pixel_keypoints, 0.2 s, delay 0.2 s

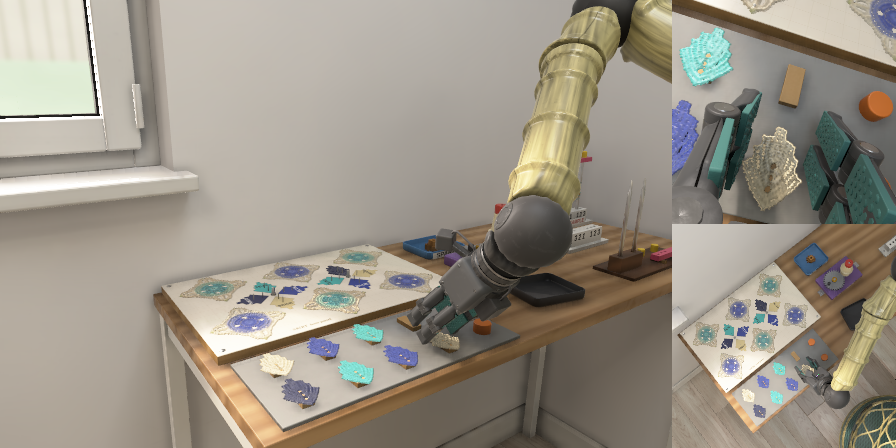R 153 145 771, -35 59 73, 84 -14 52, 47. Base. Camera 390, 0 -96 -27

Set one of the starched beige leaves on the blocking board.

R643581500586647506611635495 B500500500
